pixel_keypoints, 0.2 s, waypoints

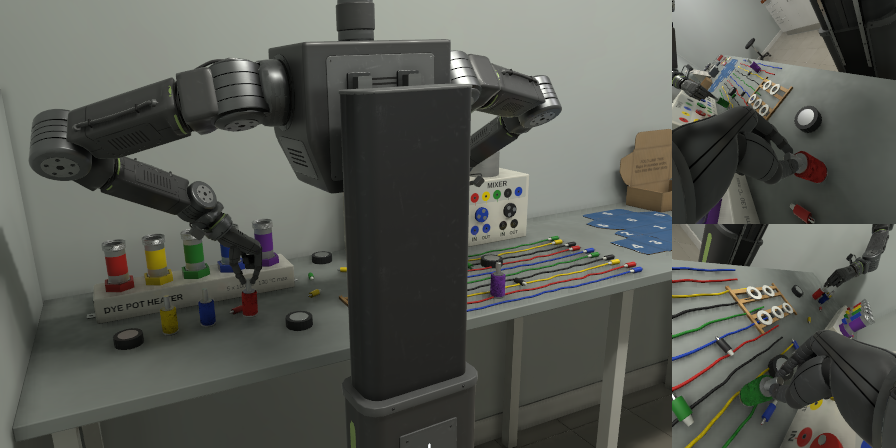R 270 19 1489, 4 96 27, -79 19 -58, 2, tips 13 28 104, 13 48 105, 5 37 57, -8 34 51, -17 33 46. L -189 119 1200, 4 96 26, -99 7 -12, 1, tips 13 -29 104, 15 -48 105, 5 -37 58, -8 -33 51, -17 -33 46. Base. Camera 528, -4 -96 -27

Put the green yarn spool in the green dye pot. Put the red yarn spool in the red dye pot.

R599417491601483490597484493t501508498i501492497m500500498r500500498l500500499 L396475497397556497404556497t501493498i500507498m500500498r500500499l500500499
